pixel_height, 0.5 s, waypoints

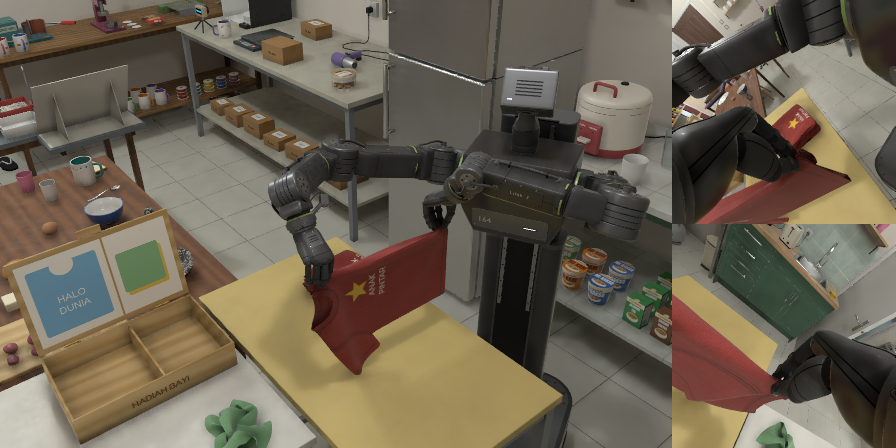R -63 826 1107, 1 100 0, 52 0 -85, 0, tips 11 31 105, 18 42 105, 3 43 106, -10 34 100, -23 40 92. L 212 826 1311, 0 100 0, 67 0 -75, 1, tips 13 -29 105, 18 -43 106, 7 -43 106, -11 -39 103, -23 -40 92. Base. Camera 1138, -2 53 85, 100 4 0

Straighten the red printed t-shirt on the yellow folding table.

R341307275500500500500t506539477i498479489m502489494r500500500l500500500 L458247276500500500499t505462478i498521490m497511494r500501500l500500500 B500500500
